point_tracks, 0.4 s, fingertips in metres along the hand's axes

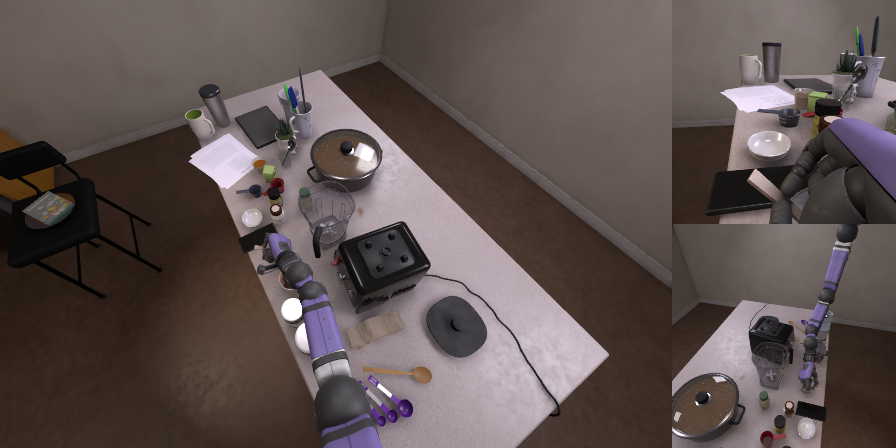R -248 86 858, -64 27 72, -4 -95 32, 0, tips 18 37 105, 19 55 103, 7 32 73, -8 29 66, -17 31 58. Base. Camera 841, 0 -51 -86
0: (279.8, 240.3, 0.771)
1: (262.9, 250.8, 0.854)
2: (263.3, 245.1, 0.861)
3 thumb: (0.018, 0.037, 0.105)
4 index: (0.019, 0.055, 0.103)
5 middle: (0.007, 0.032, 0.073)
6 ring: (-0.008, 0.029, 0.066)
7 little: (-0.017, 0.031, 0.058)
base: (0.000, 0.000, 0.000)

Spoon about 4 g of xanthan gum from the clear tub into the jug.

0: (269.0, 243.9, 0.751)
1: (261.7, 253.1, 0.852)
2: (261.2, 247.2, 0.857)
3 thumb: (0.017, 0.040, 0.104)
4 index: (0.020, 0.050, 0.099)
6 ring: (-0.008, 0.029, 0.065)
7 little: (-0.017, 0.031, 0.059)
